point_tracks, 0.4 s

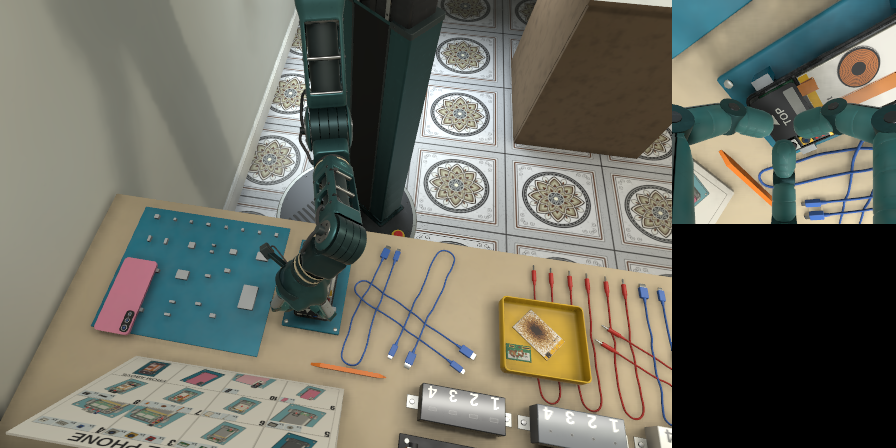R -56 158 844, 2 48 87, 94 -30 15, 18, tips 0 -18 135, 15 9 135, -14 8 135. Base. Camera 860, -1 -48 -88
0: (302.2, 279.7, 0.739)
1: (298.2, 304.8, 0.841)
2: (316.1, 298.5, 0.846)
3: (0.000, -0.018, 0.135)
4: (0.015, 0.009, 0.135)
5: (-0.014, 0.008, 0.135)
base: (0.000, 0.000, 0.000)

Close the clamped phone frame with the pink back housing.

0: (302.1, 280.0, 0.737)
1: (297.1, 305.3, 0.839)
2: (317.0, 298.4, 0.845)
3: (0.000, -0.019, 0.136)
4: (0.017, 0.010, 0.136)
5: (-0.017, 0.009, 0.137)
